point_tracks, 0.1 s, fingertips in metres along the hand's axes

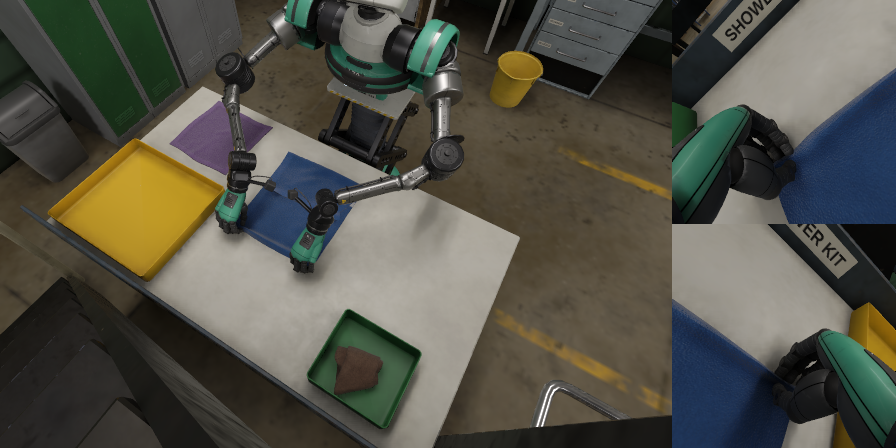R -295 3 1185, 1 46 89, -48 78 -40, 7, tips 16 40 121, 21 61 124, 4 64 124, -13 64 121, -28 65 109. L -94 103 1128, 1 46 89, 57 -73 37, 6, tips 16 -40 121, 21 -60 124, 4 -62 124, -13 -61 122, -28 -63 109. Base. Camera 1044, 1 -50 -86
0: (230.3, 204.6, 1.079)
1: (242.5, 220.6, 1.191)
2: (237.5, 227.5, 1.180)
3 thumb: (0.016, 0.040, 0.121)
4 index: (0.021, 0.061, 0.124)
5 middle: (0.004, 0.064, 0.124)
6 ring: (-0.013, 0.064, 0.121)
7 little: (-0.028, 0.065, 0.109)
10: (299.2, 240.8, 1.021)
11: (305.8, 254.4, 1.133)
12: (300.4, 261.3, 1.123)
13 thumb: (0.016, -0.040, 0.121)
14 index: (0.021, -0.060, 0.124)
15 middle: (0.004, -0.062, 0.124)
16 ring: (-0.013, -0.061, 0.122)
17 little: (-0.028, -0.063, 0.109)
base: (0.000, 0.000, 0.000)

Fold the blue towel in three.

0: (230.9, 205.0, 1.082)
1: (242.8, 220.9, 1.194)
2: (238.7, 226.6, 1.185)
3 thumb: (0.016, 0.044, 0.120)
4 index: (0.021, 0.058, 0.123)
5 middle: (0.004, 0.061, 0.124)
6 ring: (-0.013, 0.061, 0.121)
7 little: (-0.028, 0.062, 0.109)
10: (300.0, 241.4, 1.026)
11: (306.3, 254.9, 1.137)
12: (302.3, 260.1, 1.130)
13 thumb: (0.016, -0.044, 0.120)
14 index: (0.021, -0.056, 0.123)
15 middle: (0.004, -0.059, 0.124)
16 ring: (-0.013, -0.059, 0.122)
17 little: (-0.028, -0.061, 0.109)
